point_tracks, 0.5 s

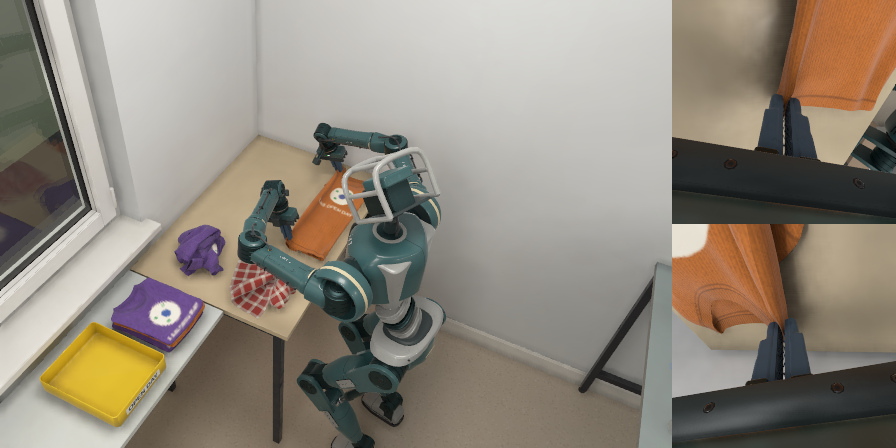R 11 -226 2507, 29 59 76, -87 -16 46, 4. L -173 43 2215, 18 78 60, 89 13 -43, 4. Base. Camera 1649, 7 -71 -70
0: (329.0, 147.6, 2.416)
1: (340.4, 167.9, 2.501)
2: (335.2, 167.2, 2.512)
10: (279.1, 208.6, 2.143)
11: (289.9, 235.4, 2.210)
12: (284.2, 234.5, 2.221)
base: (0.000, 0.000, 0.000)

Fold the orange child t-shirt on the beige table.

0: (321.1, 148.2, 2.437)
1: (333.0, 168.2, 2.521)
2: (327.6, 167.5, 2.533)
10: (270.7, 209.2, 2.165)
11: (282.0, 235.7, 2.231)
12: (275.8, 234.8, 2.243)
